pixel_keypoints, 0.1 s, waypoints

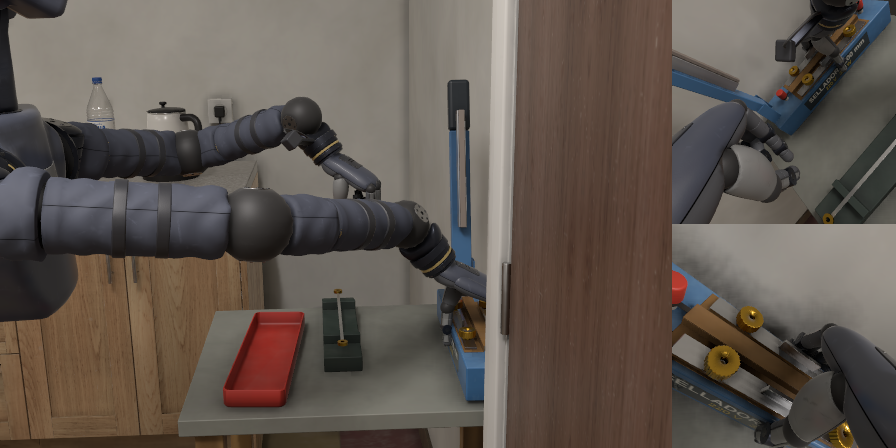R 224 178 1272, 8 97 24, 100 -7 -2, 81, tips 15 1 125, 21 100 126, 4 95 125, -13 95 122, -28 96 106. L 38 9 1420, 2 97 24, -95 -5 31, 0, tips 15 -37 124, 16 -57 126, 6 -44 74, -10 -40 66, -22 -39 60. Base. Camera 525, -2 -97 -24

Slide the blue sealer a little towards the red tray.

R633557500608668500663663500t501530498i500488503m500489500r500496501l501497501 L519407500515506500526507500t500500500i500500500m500500500r500500500l500500501 B500500500
